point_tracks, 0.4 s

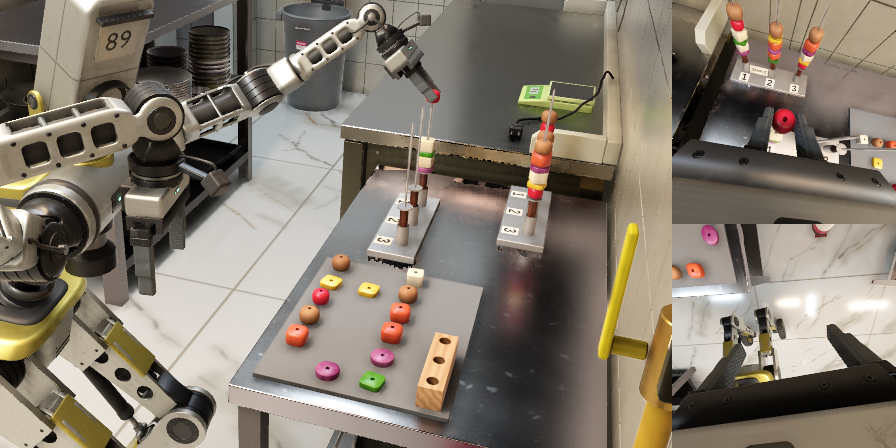R -229 50 1043, -5 89 46, -14 45 -88, 110. L 209 -283 1708, 64 75 16, -29 43 -85, 29. Base. Camera 812, 5 -89 -46
0: (156.8, 178.0, 0.987)
1: (177.4, 237.7, 1.100)
2: (144.9, 286.5, 0.985)
10: (396.6, 49.0, 1.689)
11: (429.4, 95.8, 1.687)
12: (433.6, 89.2, 1.729)
base: (0.000, 0.000, 0.000)

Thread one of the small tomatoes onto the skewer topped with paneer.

0: (157.2, 177.9, 0.988)
1: (177.7, 237.7, 1.100)
2: (145.2, 286.4, 0.986)
10: (395.2, 68.9, 1.709)
11: (427.7, 115.0, 1.708)
12: (431.7, 108.5, 1.748)
